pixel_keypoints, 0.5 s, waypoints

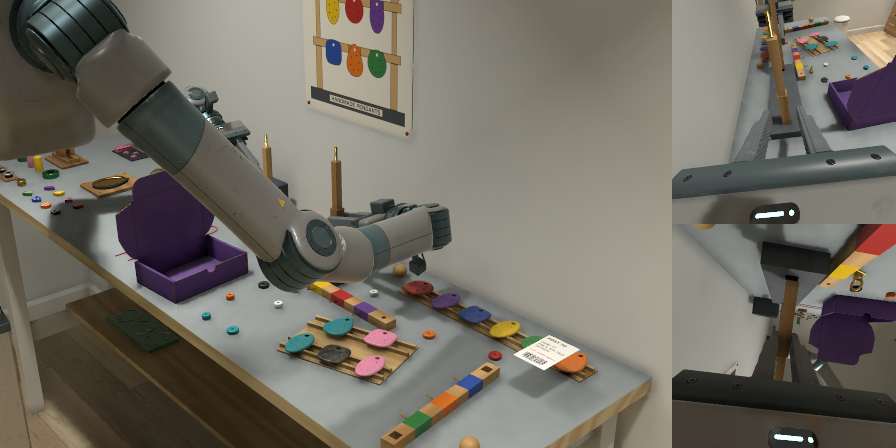R 7 -7 1773, -61 -5 79, -77 27 -58, 19. L -186 -95 1990, 57 71 -41, -76 27 -59, 42. Base. Camera 826, -2 -92 -40

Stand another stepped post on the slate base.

R542508504509500502497506504 L389381500405440500427430500 B499500500
